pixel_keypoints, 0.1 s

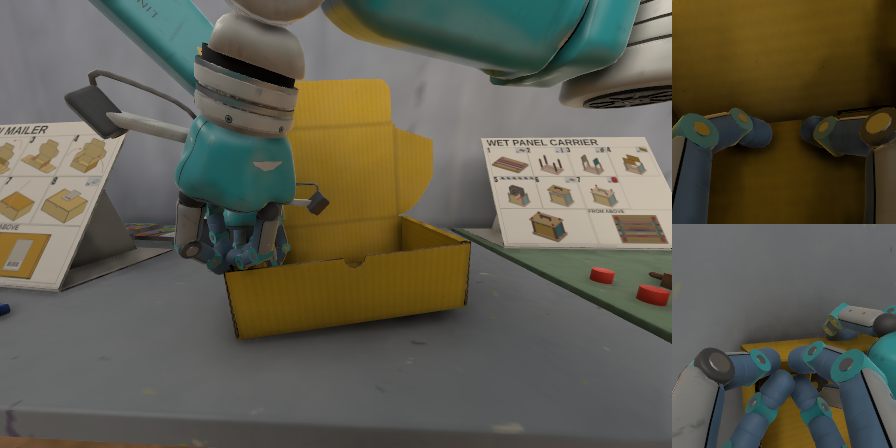R -99 32 218, -30 80 51, 59 -27 76, 12, tips 0 -12 123, 13 0 123, 0 13 123, -1 0 116. L -114 73 308, -4 98 21, 70 18 -69, 17, tips 0 22 119, 19 0 119, 0 -8 114, -4 0 118. Base. Head 0 12. Camera 162, 0 -98 -20

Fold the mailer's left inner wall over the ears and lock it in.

R413388544385574525417551536t500500500i499500499m500500500r461500514 L415451505421586517414577486t500495498i491500495m500496502r516500488 B500500500
